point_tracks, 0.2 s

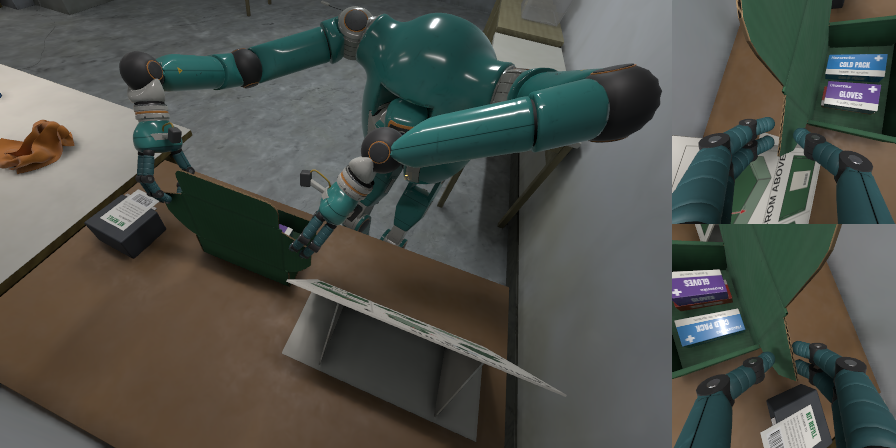R -350 -65 651, 8 95 29, -56 29 -78, 18, tips 0 -19 146, 12 16 147, -12 16 147. L -65 36 595, -60 66 45, 11 -49 86, 20, tips 0 19 145, 12 -18 147, -12 -18 147. Base. Camera 702, 9 -61 -78
0: (156.4, 134.1, 0.616)
1: (179.0, 190.8, 0.666)
2: (161.6, 194.6, 0.637)
3: (0.000, -0.019, 0.146)
4: (0.012, 0.016, 0.147)
5: (-0.012, 0.016, 0.147)
10: (339.0, 199.0, 0.541)
11: (303.5, 236.3, 0.613)
12: (299.2, 247.5, 0.578)
13: (0.000, 0.019, 0.145)
14: (0.012, -0.018, 0.147)
15: (-0.012, -0.018, 0.147)
base: (0.000, 0.000, 0.000)

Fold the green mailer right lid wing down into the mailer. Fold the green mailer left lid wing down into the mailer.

0: (159.6, 138.4, 0.622)
1: (179.8, 194.8, 0.668)
2: (167.0, 197.7, 0.646)
3: (0.000, -0.014, 0.146)
4: (0.012, 0.010, 0.147)
5: (-0.012, 0.010, 0.147)
10: (336.2, 201.6, 0.548)
11: (300.9, 239.3, 0.616)
12: (297.5, 248.0, 0.589)
13: (0.000, 0.014, 0.145)
14: (0.012, -0.013, 0.147)
15: (-0.012, -0.013, 0.147)
